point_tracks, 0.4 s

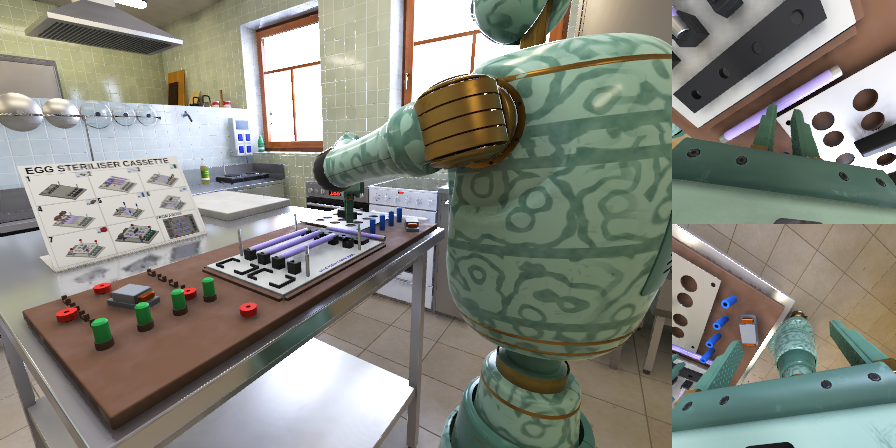R 342 -190 1103, 3 97 26, 99 -6 12, 110. L 40 -18 1026, 2 96 27, -12 -26 96, 19. Base. Camera 323, -3 -97 -26
0: (440.0, 128.1, 1.072)
1: (419.2, 166.5, 1.095)
2: (456.5, 164.9, 1.111)
10: (347.6, 178.2, 0.994)
11: (346.9, 215.6, 1.044)
12: (349.0, 218.7, 1.007)
base: (0.000, 0.000, 0.000)

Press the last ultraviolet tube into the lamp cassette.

0: (439.9, 128.1, 1.072)
1: (419.2, 166.5, 1.095)
2: (456.5, 164.9, 1.111)
10: (349.6, 175.1, 0.987)
11: (345.6, 213.3, 1.033)
12: (354.4, 215.4, 1.005)
